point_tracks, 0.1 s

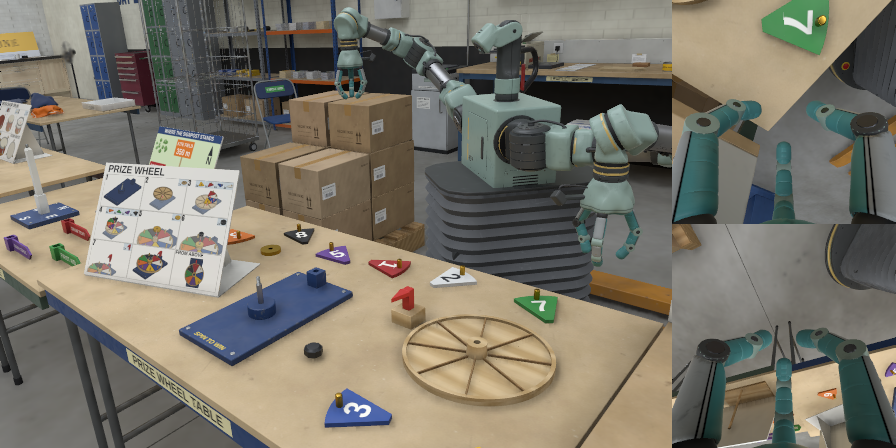R 55 -453 1974, 6 94 35, -5 35 -94, 30, tips 0 -23 147, 20 12 147, -20 12 147. L 514 55 1095, 6 93 35, -43 -29 85, 54, tips 0 35 147, 30 -18 146, -30 -18 146. Base. Camera 1404, -6 -93 -35
0: (348.8, 57.6, 1.932)
1: (350.8, 92.3, 1.997)
2: (350.5, 94.2, 1.950)
3: (0.000, -0.023, 0.147)
4: (0.020, 0.012, 0.147)
5: (-0.020, 0.012, 0.147)
10: (607.2, 192.3, 1.053)
11: (585.2, 245.1, 1.126)
12: (616.9, 257.9, 1.064)
13: (0.000, 0.035, 0.147)
14: (0.030, -0.018, 0.146)
15: (-0.030, -0.018, 0.146)
base: (0.000, 0.000, 0.000)

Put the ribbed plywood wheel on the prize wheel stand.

0: (348.4, 57.8, 1.933)
1: (350.4, 92.5, 1.998)
2: (350.1, 94.5, 1.951)
4: (0.020, 0.011, 0.147)
5: (-0.020, 0.011, 0.147)
10: (606.5, 192.0, 1.053)
11: (584.6, 244.9, 1.127)
12: (616.3, 257.6, 1.064)
14: (0.030, -0.018, 0.147)
15: (-0.030, -0.018, 0.147)
base: (-0.001, 0.003, -0.010)
